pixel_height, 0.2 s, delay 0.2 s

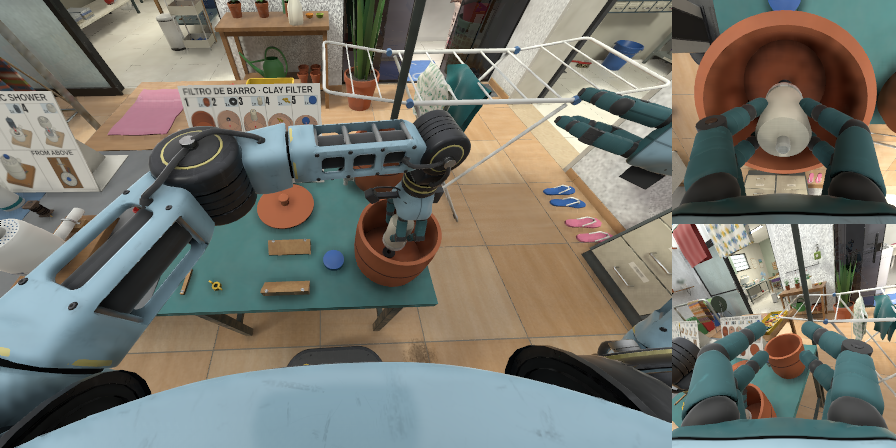R 366 182 321, -48 7 88, 86 26 45, 36, tips 19 -26 131, 19 26 131, -19 26 131, -19 -26 131. L 142 422 271, 0 100 0, -5 0 100, 31, tips 19 23 130, 19 -24 130, -19 -25 131, -19 24 130. Base. Camera 589, 0 83 55, 100 0 0

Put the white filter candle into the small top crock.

R585109407500500500500t500500500i500501500m500501500r500499500 L395235128500500500485t499475489i501539478m501539478r501462479 B500500500
